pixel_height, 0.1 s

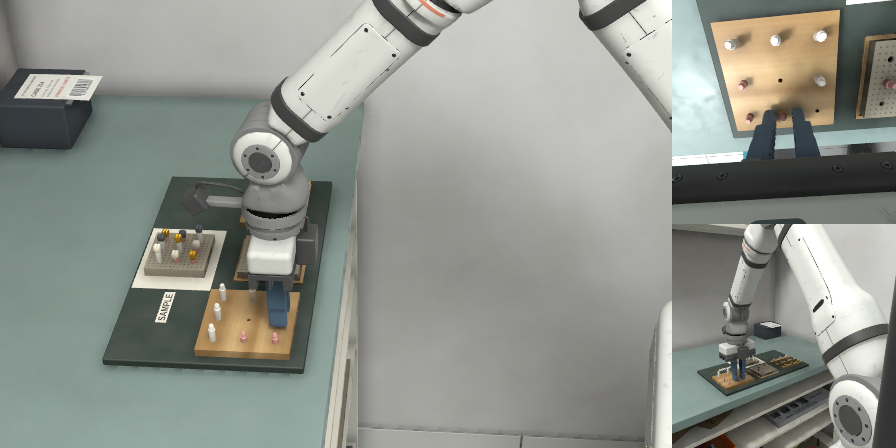R -78 776 911, -1 100 0, 8 0 100, 17. Base. Camera 815, -1 58 81, 100 2 0

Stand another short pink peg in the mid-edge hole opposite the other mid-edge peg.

R279310036500500500500 B500500500
